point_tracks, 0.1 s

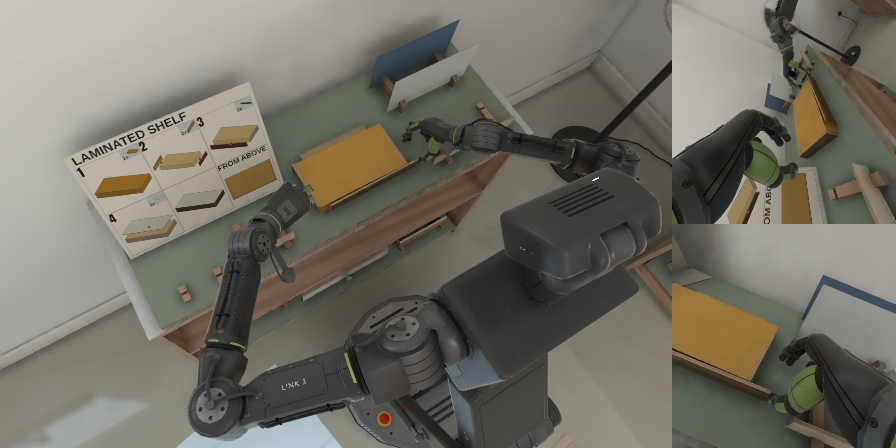R 210 -201 1356, -40 42 82, -49 -85 20, 54, tips 15 13 124, 24 82 126, 6 82 125, -10 40 66, -22 39 59. L -99 -46 1152, -14 -19 97, -80 60 0, 34, tips 15 -22 124, 23 -71 126, 6 -72 125, -10 -40 66, -21 -39 59. Base. Camera 1222, 5 -37 -93
0: (439.0, 121.5, 1.259)
1: (420.9, 159.2, 1.349)
2: (406.5, 136.5, 1.364)
3: (0.015, 0.013, 0.124)
4: (0.024, 0.082, 0.126)
5: (0.006, 0.082, 0.125)
6: (-0.010, 0.040, 0.066)
7: (-0.022, 0.039, 0.059)
10: (294.8, 211.2, 1.035)
11: (281.8, 209.7, 1.152)
12: (300.8, 195.4, 1.152)
13: (0.015, -0.022, 0.124)
14: (0.023, -0.071, 0.126)
15: (0.006, -0.072, 0.125)
16: (-0.010, -0.040, 0.066)
17: (-0.021, -0.039, 0.059)
base: (0.000, 0.000, 0.000)

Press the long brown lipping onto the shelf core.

0: (441.1, 129.4, 1.248)
1: (418.3, 161.3, 1.347)
2: (405.4, 136.8, 1.350)
4: (0.024, 0.081, 0.125)
6: (-0.010, 0.040, 0.065)
7: (-0.022, 0.039, 0.058)
10: (294.7, 211.2, 1.035)
11: (281.7, 209.8, 1.152)
12: (300.7, 195.5, 1.152)
